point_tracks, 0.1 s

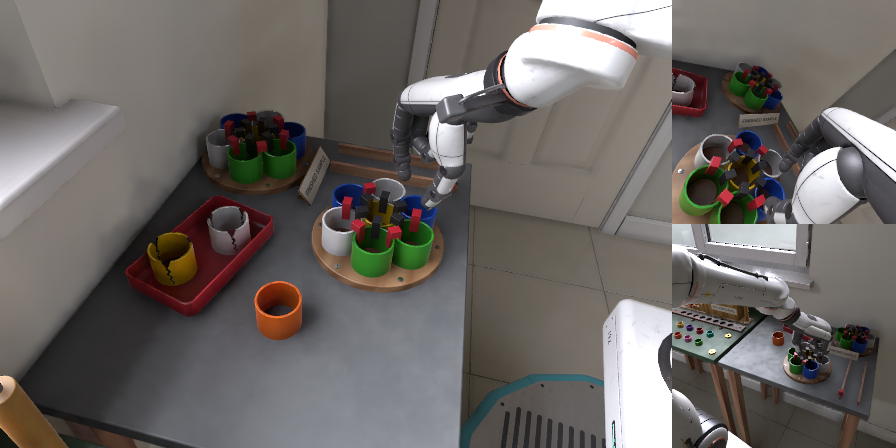R 112 -57 652, -7 71 71, -44 -66 61, 23, tips 21 36 176, 22 98 178, 9 62 104, -14 57 90, -30 56 81. Base. Camera 493, 5 -74 -67
0: (436.2, 104.5, 0.568)
1: (425.4, 191.0, 0.639)
2: (408.5, 172.3, 0.665)
3: (0.021, 0.036, 0.176)
4: (0.022, 0.098, 0.178)
5: (0.009, 0.062, 0.104)
6: (-0.014, 0.057, 0.090)
7: (-0.030, 0.056, 0.081)
base: (0.000, 0.000, 0.000)

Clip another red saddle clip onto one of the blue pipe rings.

0: (448.0, 94.1, 0.590)
1: (435.5, 179.0, 0.661)
2: (423.0, 160.5, 0.689)
3: (0.022, 0.036, 0.176)
4: (0.022, 0.097, 0.178)
5: (0.009, 0.062, 0.106)
6: (-0.014, 0.057, 0.092)
7: (-0.030, 0.056, 0.084)
